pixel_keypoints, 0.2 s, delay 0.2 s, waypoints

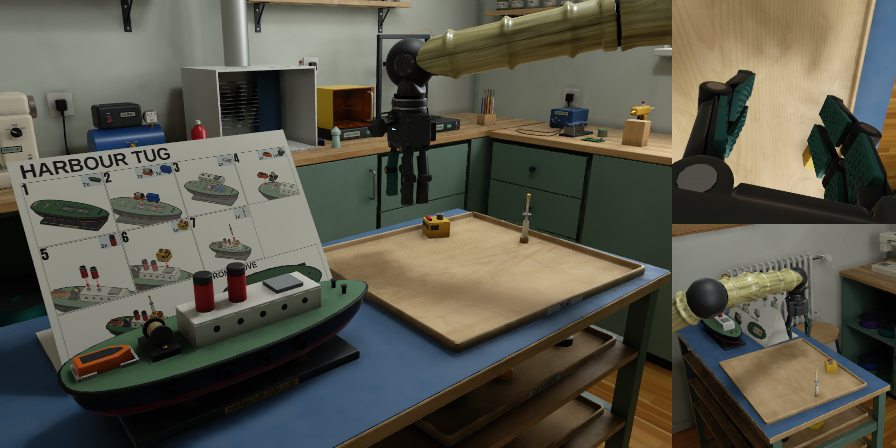R 134 -62 1041, 1 95 30, -28 -29 91, 61. Camera 407, -1 -95 -31

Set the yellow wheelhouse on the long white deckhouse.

R591358579597454580582439575
